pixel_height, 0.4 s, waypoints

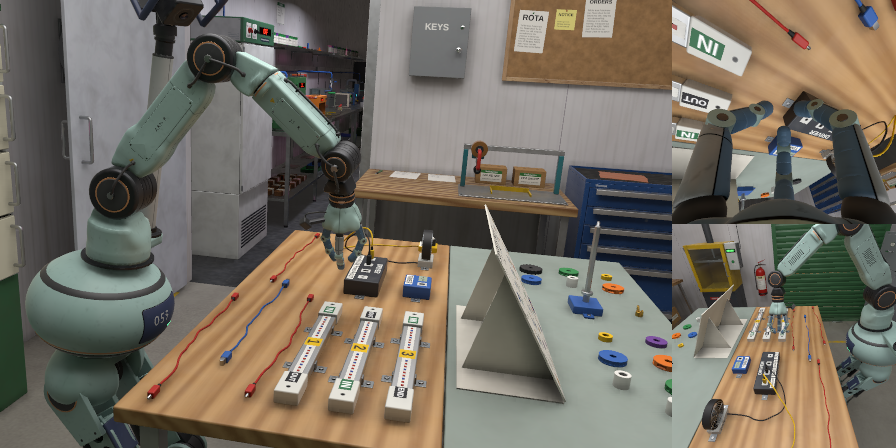R 38 441 1389, 6 97 25, 14 -25 96, 29, tips 0 -23 147, 19 11 147, -19 11 146. Base. Camera 561, 1 25 97, 100 -5 0

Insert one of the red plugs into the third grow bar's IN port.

R311277120444493506501i500500500m499500500 B500500500
